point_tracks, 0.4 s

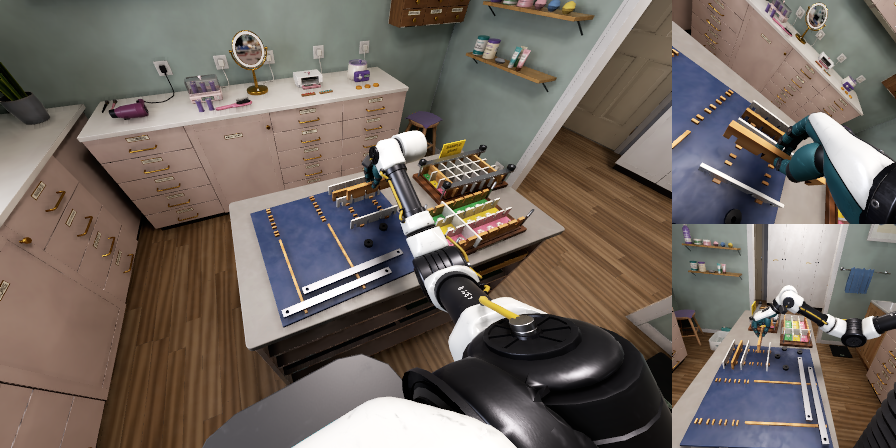R 122 -137 812, -1 63 78, -40 -71 57, 5, tips 15 37 125, 23 57 126, 6 57 125, -10 42 56, -22 42 51. Base. Head -26 48. Camera 674, 0 -67 -75
0: (376.6, 151.0, 0.718)
1: (373.3, 184.3, 0.804)
2: (369.7, 179.6, 0.819)
3: (0.015, 0.037, 0.125)
4: (0.023, 0.057, 0.126)
5: (0.006, 0.057, 0.125)
6: (-0.010, 0.042, 0.056)
7: (-0.022, 0.042, 0.051)
base: (0.000, 0.000, 0.000)
head: (-0.452, 0.838)

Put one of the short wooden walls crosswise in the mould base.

0: (387.1, 153.4, 0.710)
1: (381.9, 186.4, 0.797)
2: (379.9, 182.4, 0.809)
3: (0.016, 0.053, 0.119)
4: (0.022, 0.048, 0.123)
5: (0.006, 0.051, 0.122)
6: (-0.011, 0.042, 0.056)
